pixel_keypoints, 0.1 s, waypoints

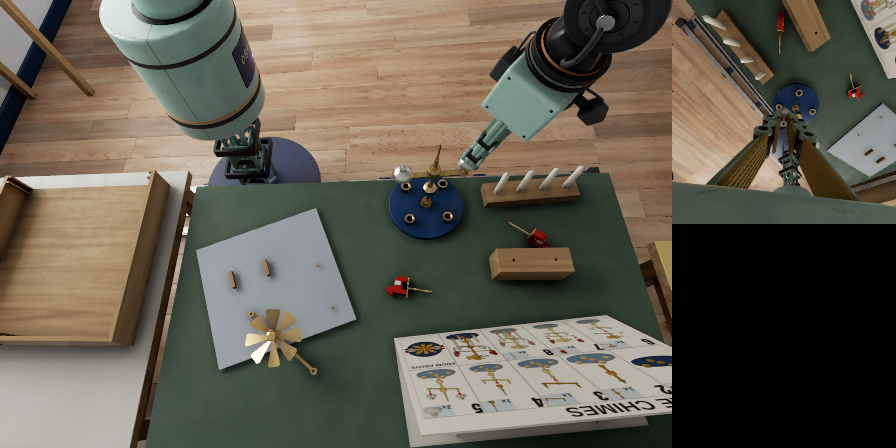R 256 -129 678, -6 28 96, -69 68 -24, 12. Camera 1602, -10 -41 -91

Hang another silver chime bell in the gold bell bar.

R673337499643387497636397501
